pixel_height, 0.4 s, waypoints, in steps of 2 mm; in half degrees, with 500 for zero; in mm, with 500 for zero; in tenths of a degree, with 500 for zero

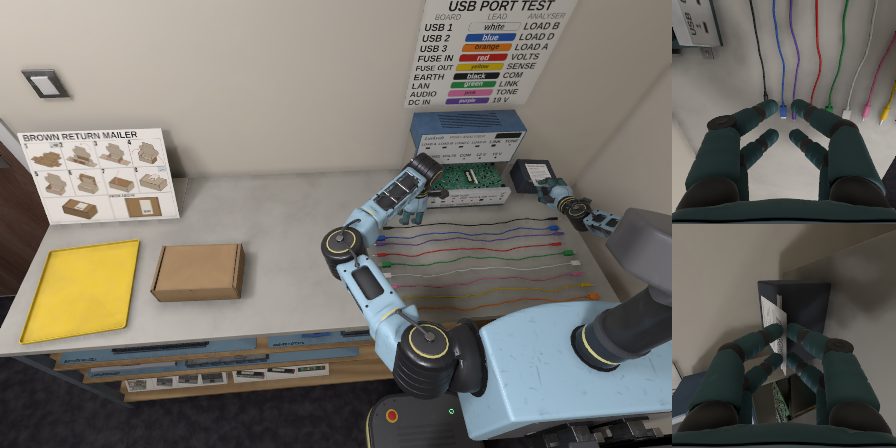R 765 919 868, 1 38 93, -1 93 -38, 0, tips 18 -8 131, 19 8 131, -19 9 131, -19 -9 131. L 238 850 668, 0 99 12, 4 12 -99, 12, tips 19 14 131, 19 -14 131, -19 -14 131, -19 14 131. Base. Camera 1849, 2 80 60, 100 -3 0

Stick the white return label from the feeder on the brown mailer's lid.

R548182474499500500499t500504498i500494498m500496498r500504498 L406215499500500500499i500500500m500500500r500500500 B500500500
